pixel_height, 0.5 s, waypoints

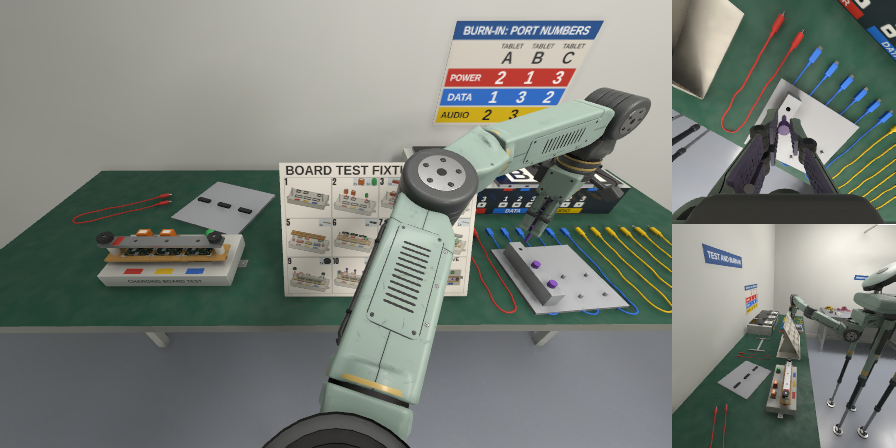R 454 401 457, -1 100 1, 81 0 59, 15. Base. Head 0 41. Camera 536, 0 66 75, 100 0 0

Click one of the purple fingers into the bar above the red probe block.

R485227188500498501485 B500500500
